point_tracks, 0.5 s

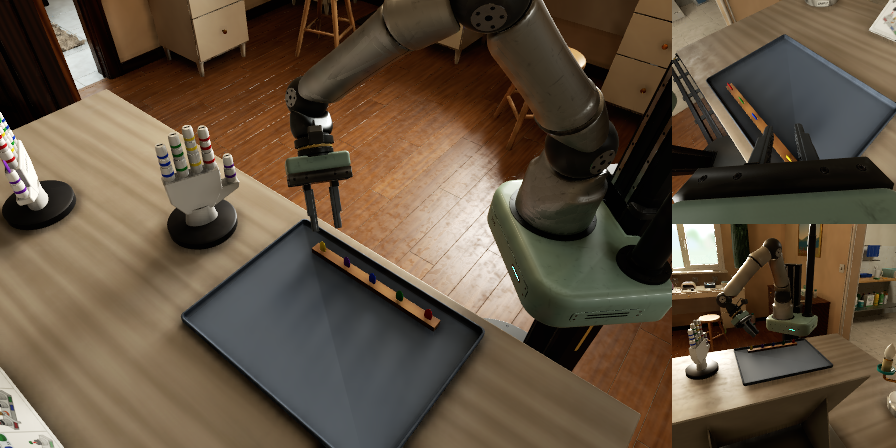R -17 -1 890, 15 99 2, -98 15 -16, 30. Base. Camera 743, 1 -70 -71
0: (315.1, 155.0, 0.887)
1: (338.9, 220.1, 0.894)
2: (311.4, 224.3, 0.886)
base: (0.000, 0.000, 0.000)

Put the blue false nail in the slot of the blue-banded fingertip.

0: (332.6, 196.9, 0.862)
1: (376.3, 248.3, 0.893)
2: (357.2, 263.5, 0.868)
